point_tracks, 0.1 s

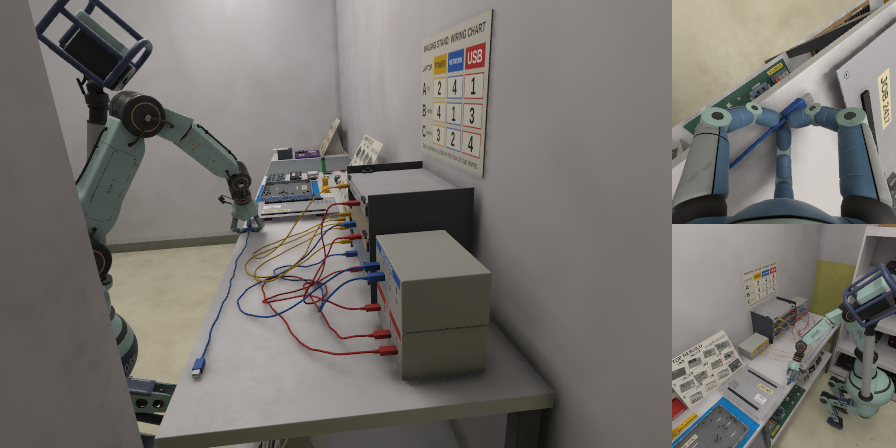R -310 20 1440, -1 67 74, 80 -44 41, 12, tips 0 -15 133, 12 7 131, -13 7 133. Base. Camera 448, -6 -95 -31
0: (243.2, 204.9, 1.351)
1: (244.5, 230.5, 1.434)
2: (252.5, 226.4, 1.447)
3: (0.000, -0.015, 0.133)
4: (0.012, 0.007, 0.131)
5: (-0.013, 0.007, 0.133)
base: (0.000, 0.000, 0.000)

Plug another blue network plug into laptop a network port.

0: (243.3, 206.0, 1.353)
1: (244.7, 231.4, 1.436)
2: (252.2, 227.6, 1.448)
3: (0.000, -0.010, 0.133)
4: (0.014, 0.009, 0.133)
5: (-0.009, 0.005, 0.133)
